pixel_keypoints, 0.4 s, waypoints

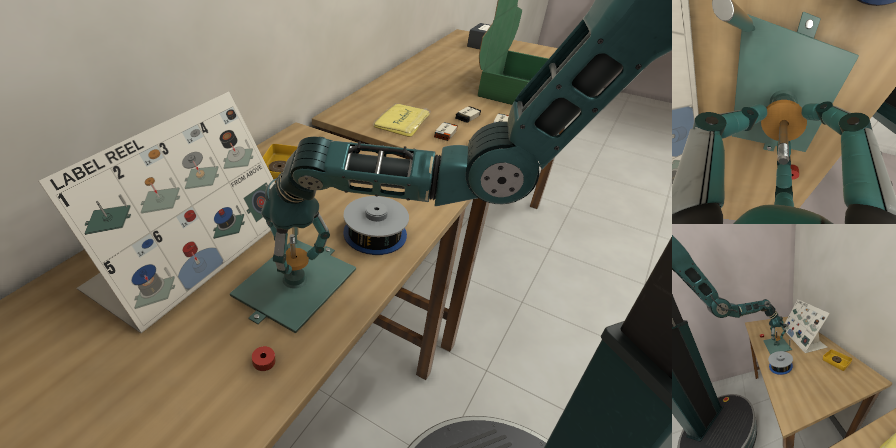R -80 58 918, -1 79 62, 67 46 -58, 49, tips 0 -32 152, 28 16 152, -29 17 152. Base. Camera 687, 1 -79 -62

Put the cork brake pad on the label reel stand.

R454471504448537499465559509t500510496i493490497m506490497 B500500500
